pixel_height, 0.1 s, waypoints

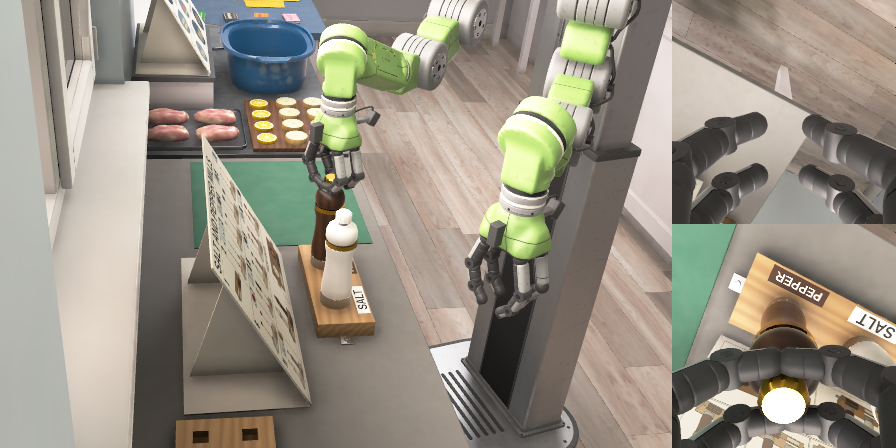R 46 696 1283, 0 100 0, 61 0 -79, 0, tips 19 -7 130, 18 4 130, -18 5 130, -18 -5 130. L 283 658 926, 0 100 0, 60 0 -80, 21, tips 18 18 147, 18 -18 147, -18 -18 146, -18 18 147. Base. Camera 887, 4 51 86, 100 -8 0

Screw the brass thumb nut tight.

R330187191500534500501t500506496i500489493m500488493r500511493 L500297229500500500501t500501500i500500499m500501500r500500500 B500500500
